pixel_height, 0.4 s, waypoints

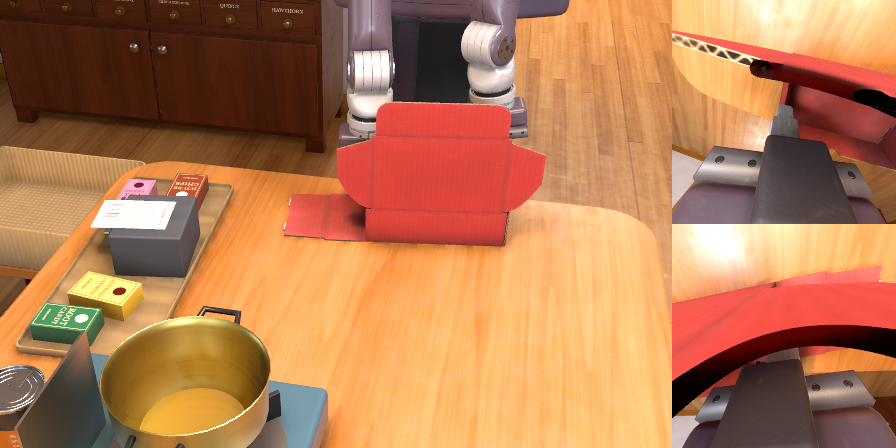R 50 743 1190, 0 100 0, -100 0 7, 2. L 260 696 1179, 17 99 -2, -98 17 7, 0. Base. Camera 789, 0 56 83, 100 1 0

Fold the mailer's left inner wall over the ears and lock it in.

R367195045500500500498 L498181078500500500501 B500500500
